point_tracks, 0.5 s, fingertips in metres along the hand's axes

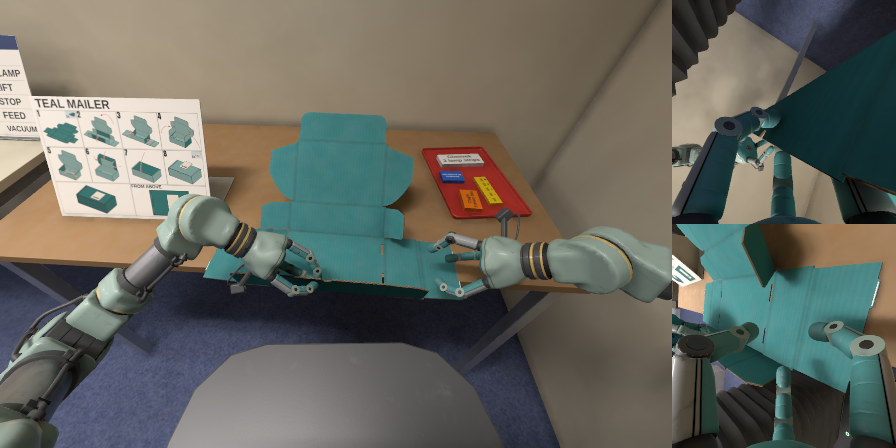R 220 80 566, -63 12 76, 54 78 32, 60, tips 0 -38 147, 32 19 146, -33 19 147. L -46 111 555, 75 50 44, -53 5 85, 0, tips 0 4 145, 11 -6 144, -4 -4 146. Base. Head -1 47. Camera 1340, 0 -68 -73
0: (506.2, 260.4, 0.474)
1: (433.5, 247.1, 0.553)
2: (449.5, 275.4, 0.579)
3 thumb: (0.000, -0.038, 0.147)
4 index: (0.032, 0.019, 0.146)
5 middle: (-0.033, 0.019, 0.147)
10: (261.2, 250.7, 0.503)
11: (310.1, 277.2, 0.564)
12: (314.7, 278.4, 0.547)
13 thumb: (0.000, 0.004, 0.145)
14 index: (0.011, -0.006, 0.144)
15 middle: (-0.004, -0.004, 0.146)
base: (0.000, 0.000, 0.000)
head: (-0.009, 0.821)

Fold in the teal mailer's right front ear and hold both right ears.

0: (481.3, 275.6, 0.459)
1: (411.1, 258.1, 0.540)
2: (427.9, 287.5, 0.565)
4 index: (0.033, 0.018, 0.147)
5 middle: (-0.033, 0.019, 0.146)
10: (261.8, 251.0, 0.504)
11: (306.9, 276.8, 0.579)
12: (319.0, 280.0, 0.534)
13 thumb: (0.000, -0.021, 0.127)
14 index: (-0.019, 0.011, 0.119)
15 middle: (0.028, 0.016, 0.114)
